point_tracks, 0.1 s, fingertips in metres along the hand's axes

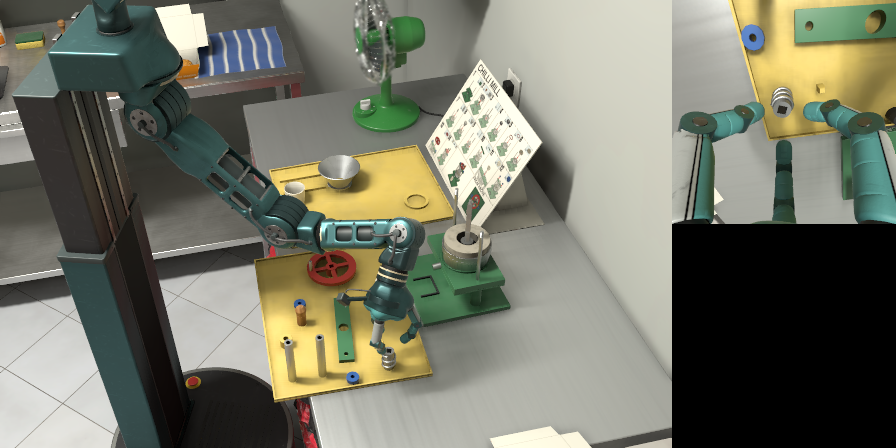R 110 237 1671, 4 76 65, 49 -58 65, 46, tips 0 -31 153, 27 16 152, -27 16 153. Base. Camera 1356, -4 -76 -64
0: (387.9, 296.3, 1.594)
1: (380.7, 347.5, 1.650)
2: (394.7, 326.3, 1.693)
3 thumb: (0.000, -0.031, 0.153)
4 index: (0.027, 0.016, 0.152)
5 middle: (-0.027, 0.016, 0.153)
base: (0.000, 0.000, 0.000)

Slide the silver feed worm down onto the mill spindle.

0: (388.2, 298.3, 1.595)
1: (380.6, 349.5, 1.651)
2: (395.1, 328.6, 1.694)
4 index: (0.027, 0.016, 0.153)
